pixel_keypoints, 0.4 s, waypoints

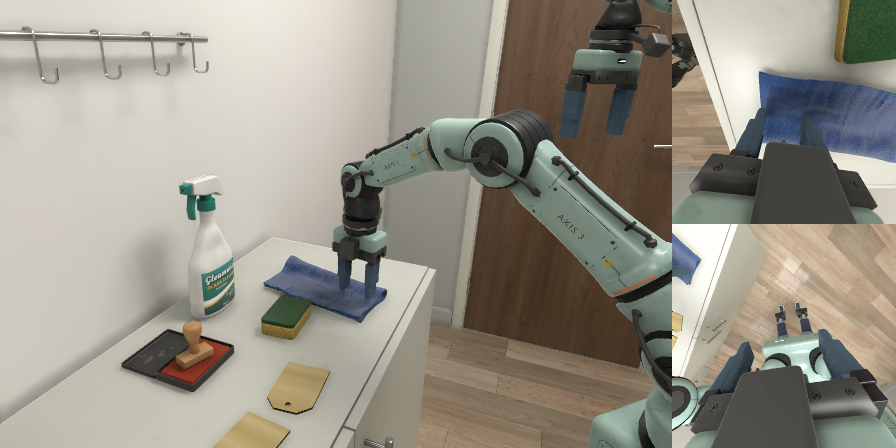R 430 -161 789, -2 93 36, 93 -12 36, 94. L 43 126 945, -3 93 36, -82 -23 52, 50. Camera 500, 2 -93 -36

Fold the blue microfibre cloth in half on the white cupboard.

R770243500 L523525509506599508535614508
